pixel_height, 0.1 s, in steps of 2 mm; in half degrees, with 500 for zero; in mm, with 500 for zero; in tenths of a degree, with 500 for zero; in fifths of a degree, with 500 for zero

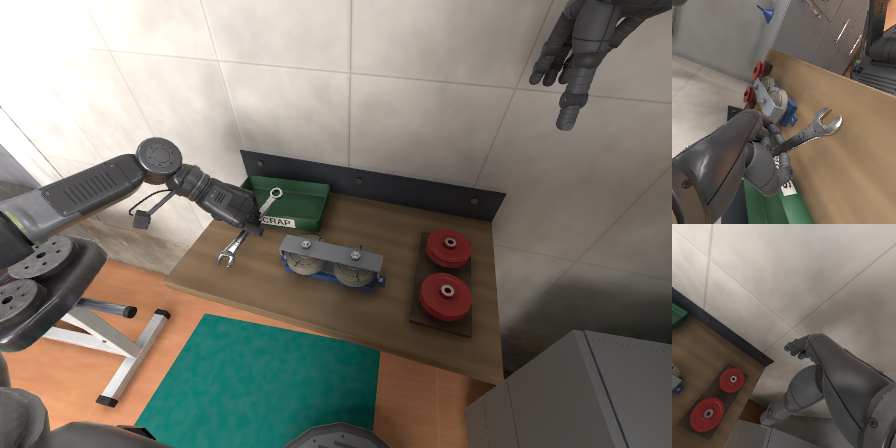R 250 150 342, 0 100 0, 24 0 97, 96, tips 15 -12 123, 21 106 124, 4 106 125, -13 107 122, -28 104 102. L -198 481 433, 19 93 30, -89 4 46, 5, tips 17 -34 105, 18 -61 109, 7 -45 63, -10 -43 56, -22 -42 51. Base. Head 14 46. Camera 1414, -1 73 68, 100 2 0

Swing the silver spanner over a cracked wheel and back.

R552093632 L250229467500500499495t500496498i501506497m500500500r500500500l501501501 B500500500
